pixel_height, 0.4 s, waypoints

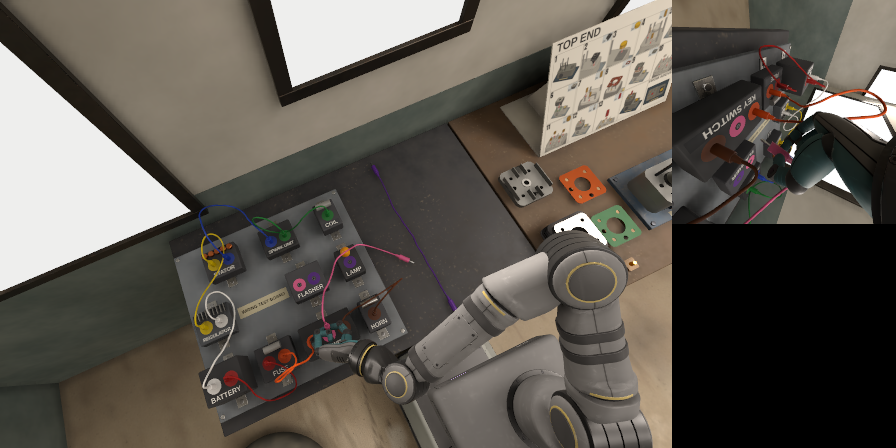R -72 783 74, -26 58 77, -94 2 -33, 1, tips 16 28 90, 15 47 92, 5 38 53. Base. Camera 901, -6 93 36, 100 6 0

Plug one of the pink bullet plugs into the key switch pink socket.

R325324118500500500499t500504499i501496498m500500501 B500500500
